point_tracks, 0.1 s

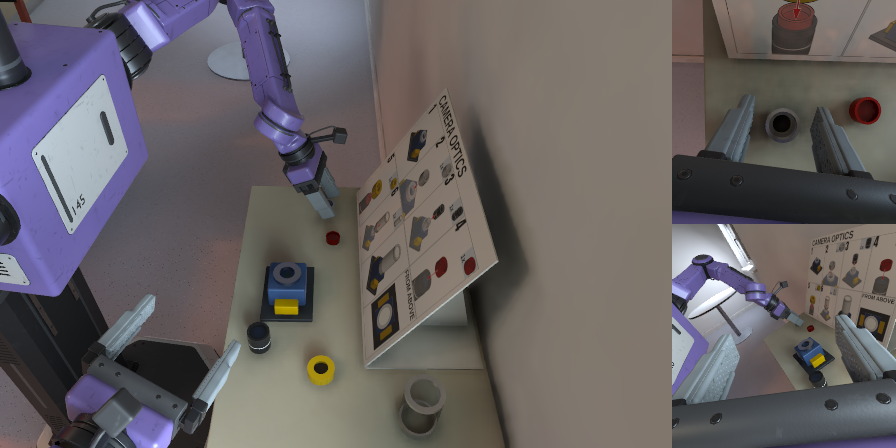R -159 115 554, 36 -60 72, 88 46 -7, 94. L -13 -45 1079, 44 69 58, -16 69 -71, 56. Camera 749, 3 -71 -70
0: (109.6, 431.0, 0.468)
1: (139.6, 306.2, 0.558)
2: (232.4, 357.3, 0.550)
10: (301.1, 157.0, 1.010)
11: (325.5, 213.7, 1.052)
12: (331.6, 189.4, 1.106)

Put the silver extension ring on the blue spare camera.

0: (109.4, 430.6, 0.468)
1: (139.4, 305.9, 0.558)
2: (232.2, 356.9, 0.550)
10: (301.0, 156.9, 1.010)
11: (326.7, 208.3, 1.063)
12: (330.3, 194.2, 1.095)
